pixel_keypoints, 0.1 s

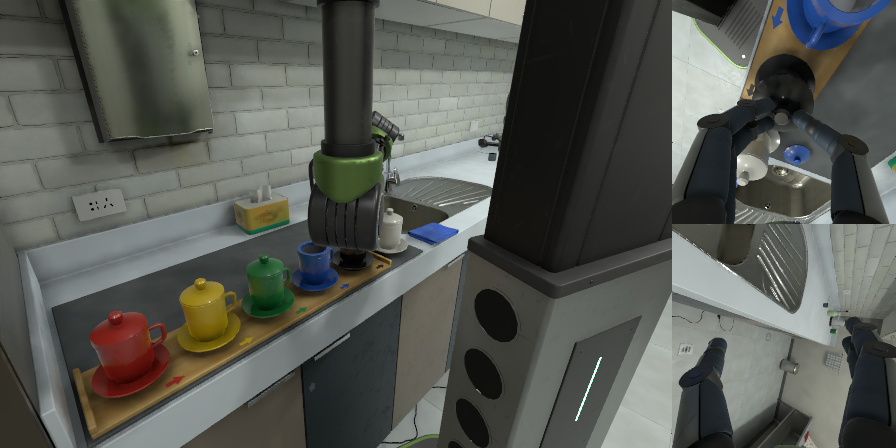R 513 -204 1050, 18 15 97, 10 -99 14, 126, tips 0 -75 146, 12 74 147, -12 74 147. L 43 -10 872, 5 93 37, -90 -12 41, 20, tips 0 18 144, 12 -20 146, -12 -17 146. Base. Camera 482, -1 -92 -39

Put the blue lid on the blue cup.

R672381500i500500500m500500500 L514418495505485500525488492t500509501i500492500m500491500 B500500500
